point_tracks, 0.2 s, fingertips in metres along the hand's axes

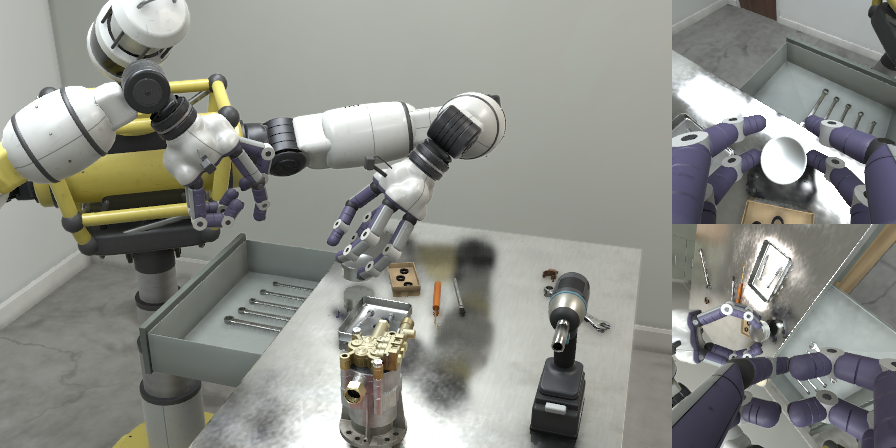R -159 -24 1734, 56 67 49, -78 63 2, 0, tips 0 0 235, 29 18 173, -29 18 174, -29 -18 174. L 30 63 1840, -63 75 19, -21 -40 89, 55, tips 29 42 233, 29 -39 232, -29 -48 234, -29 48 234. Camera 1045, -3 -91 -41
0: (218.6, 169.2, 1.676)
1: (259.6, 208.1, 1.734)
2: (251.8, 214.3, 1.734)
3 thumb: (0.000, 0.000, 0.235)
4 index: (0.029, 0.018, 0.173)
5 middle: (-0.029, 0.018, 0.174)
6 ring: (-0.029, -0.018, 0.174)
10: (385.3, 210.2, 1.818)
11: (345.1, 245.1, 1.874)
12: (353.1, 260.3, 1.807)
13 thumb: (0.029, 0.042, 0.233)
14 index: (0.029, -0.039, 0.232)
15 middle: (-0.029, -0.048, 0.234)
16 ring: (-0.029, 0.048, 0.234)

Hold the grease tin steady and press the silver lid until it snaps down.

0: (218.5, 169.2, 1.676)
1: (259.5, 208.1, 1.734)
2: (251.8, 214.4, 1.734)
10: (385.2, 210.2, 1.818)
11: (345.1, 245.5, 1.872)
12: (352.6, 259.7, 1.808)
13 thumb: (0.029, 0.040, 0.232)
14 index: (0.029, -0.037, 0.232)
15 middle: (-0.029, -0.035, 0.231)
16 ring: (-0.029, 0.035, 0.231)
